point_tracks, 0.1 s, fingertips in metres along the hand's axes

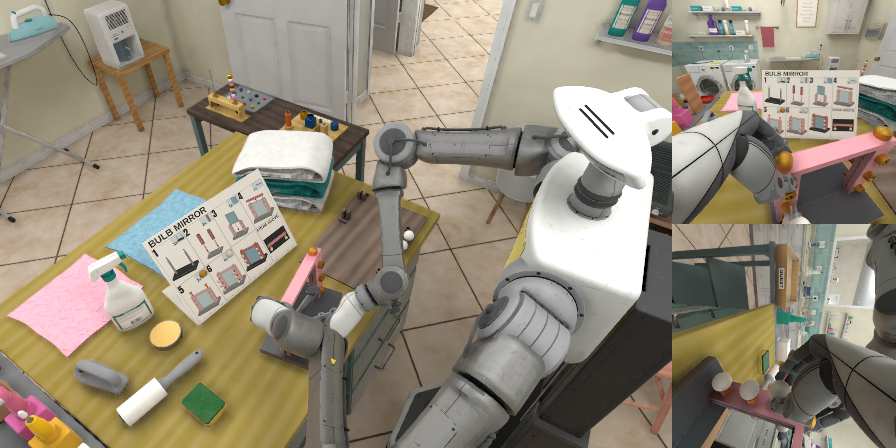R -57 251 1063, -75 17 64, -39 66 -64, 23, tips 15 31 134, 26 69 135, 8 71 135, -11 46 60. L -130 208 1061, 20 21 96, 93 26 -25, 24, tips 15 -29 133, 25 -68 135, 6 -69 135, -11 -47 60. Base. Camera 1120, -1 -69 -72
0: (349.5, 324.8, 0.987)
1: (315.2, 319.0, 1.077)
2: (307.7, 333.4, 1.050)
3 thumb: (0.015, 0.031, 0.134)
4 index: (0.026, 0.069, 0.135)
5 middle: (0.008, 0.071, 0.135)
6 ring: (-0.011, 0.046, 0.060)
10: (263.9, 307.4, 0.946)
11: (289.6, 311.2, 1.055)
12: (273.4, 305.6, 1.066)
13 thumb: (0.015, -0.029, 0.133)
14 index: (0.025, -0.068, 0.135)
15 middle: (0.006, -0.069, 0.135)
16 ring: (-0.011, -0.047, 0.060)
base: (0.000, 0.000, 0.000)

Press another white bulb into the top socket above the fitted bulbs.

0: (348.3, 324.9, 0.987)
1: (312.9, 321.2, 1.073)
2: (308.0, 330.6, 1.055)
3 thumb: (0.019, 0.072, 0.114)
4 index: (0.022, 0.049, 0.127)
5 middle: (0.006, 0.050, 0.125)
6 ring: (-0.011, 0.046, 0.061)
10: (263.9, 307.6, 0.947)
11: (286.8, 310.5, 1.058)
12: (276.2, 306.8, 1.066)
13 thumb: (0.021, -0.071, 0.115)
14 index: (0.023, -0.047, 0.127)
15 middle: (0.006, -0.047, 0.124)
16 ring: (-0.011, -0.046, 0.061)
